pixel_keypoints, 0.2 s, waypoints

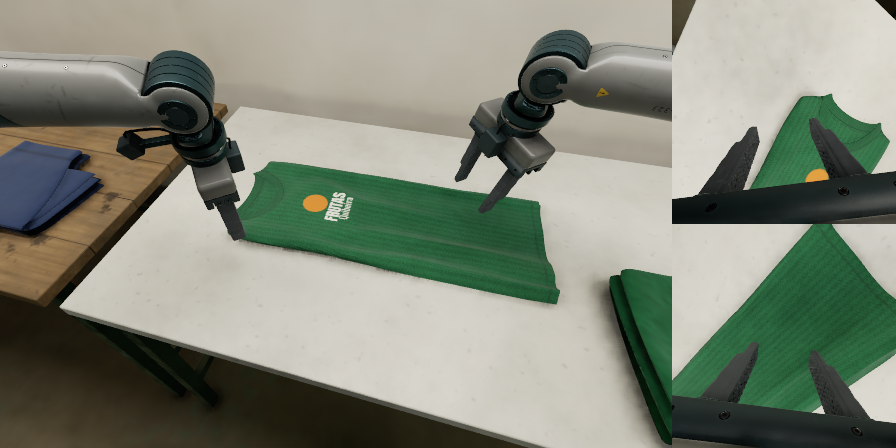R 270 -66 645, -4 52 85, 40 79 -47, 70. L -188 -15 600, -4 52 85, -40 -79 46, 70. Base. Head 0 48. Camera 558, 0 -67 -75

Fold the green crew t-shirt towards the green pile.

R632368571594417550627456561 L433429523428472509456520517 B500500500
